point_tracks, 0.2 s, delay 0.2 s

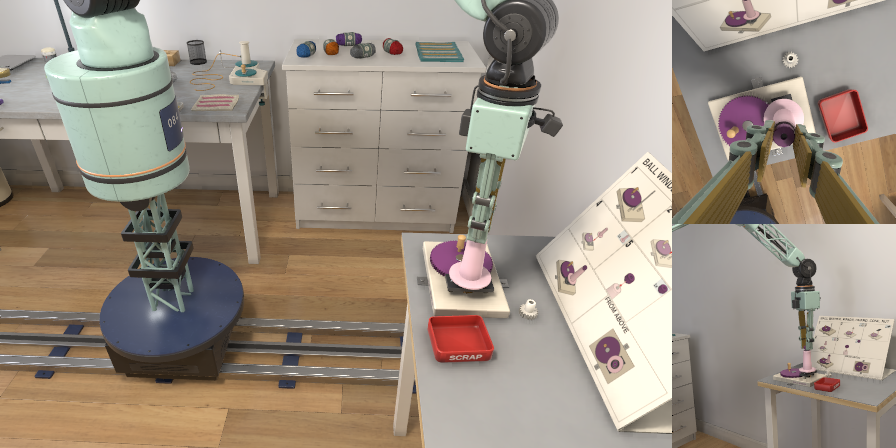R 262 1 864, 1 82 57, -43 52 -74, 28. Camera 1457, 0 -82 -58
0: (491.7, 164.5, 0.795)
1: (482.3, 216.6, 0.882)
2: (476.8, 230.4, 0.846)

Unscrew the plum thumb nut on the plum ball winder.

0: (491.9, 164.7, 0.795)
1: (477.2, 220.3, 0.872)
2: (482.2, 226.7, 0.856)
